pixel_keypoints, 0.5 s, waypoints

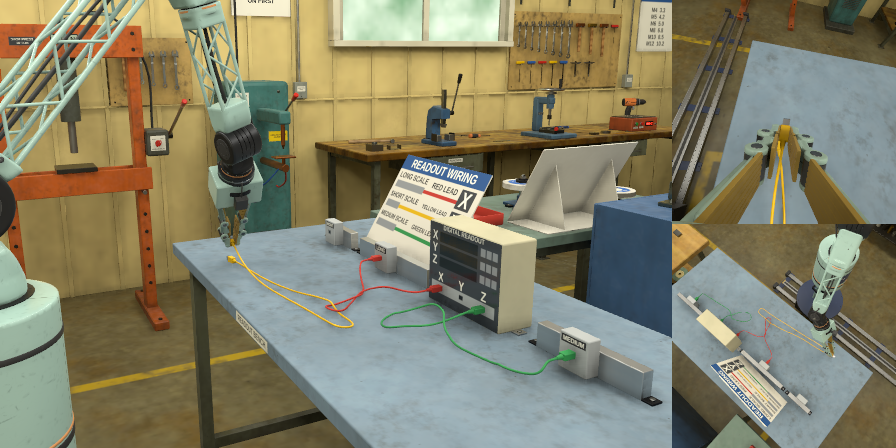R -285 35 1814, -16 67 73, 91 -19 37, 15. Base. Camera 537, -1 -97 -24

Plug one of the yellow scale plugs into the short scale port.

R401455523415498526423497516 B500500500
